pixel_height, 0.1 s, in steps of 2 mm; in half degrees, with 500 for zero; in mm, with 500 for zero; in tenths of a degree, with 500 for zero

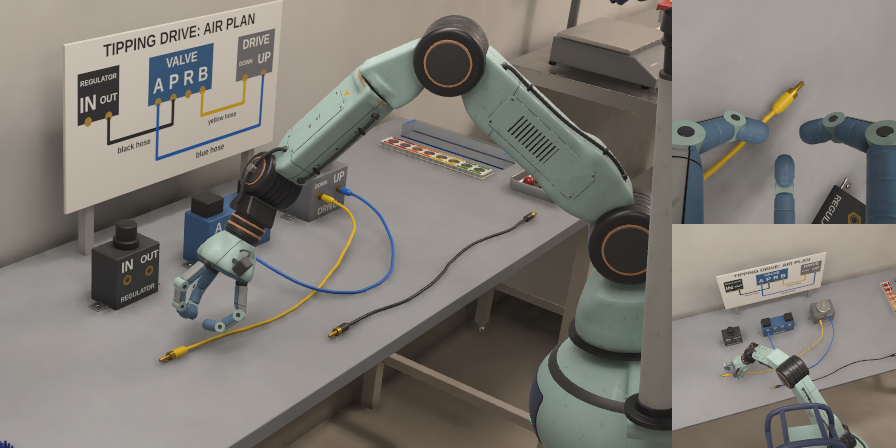R -143 872 1528, -42 82 -40, -89 -28 36, 30, tips 0 -23 133, 20 12 132, -20 12 133. Base. Camera 1769, 4 41 91, 100 -9 0

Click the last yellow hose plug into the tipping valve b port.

R190328445502492498501t500499499i500500500m499500500 B500500500
